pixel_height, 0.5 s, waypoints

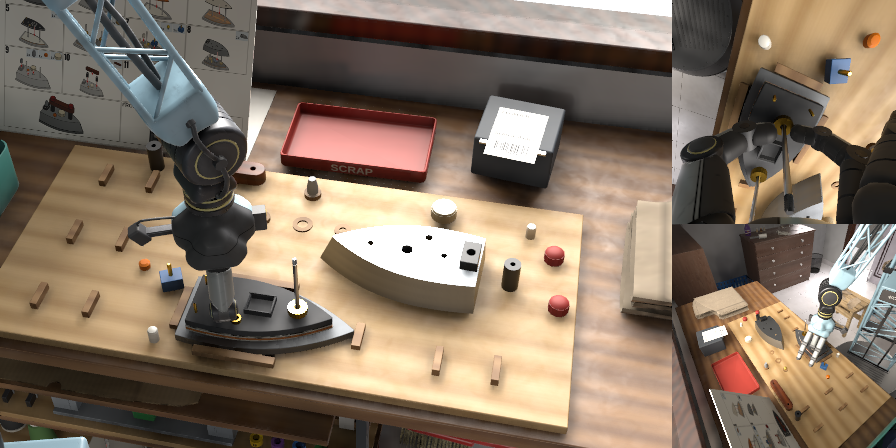R -164 1027 902, 0 100 4, -14 -4 99, 15, tips 0 -20 158, 30 127 154, 0 18 160, -30 126 155. Base. Camera 1088, -1 71 71, 100 2 0

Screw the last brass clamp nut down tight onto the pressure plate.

R223294056500618500503t500498504i500501499m500501501r500499502 B500500500
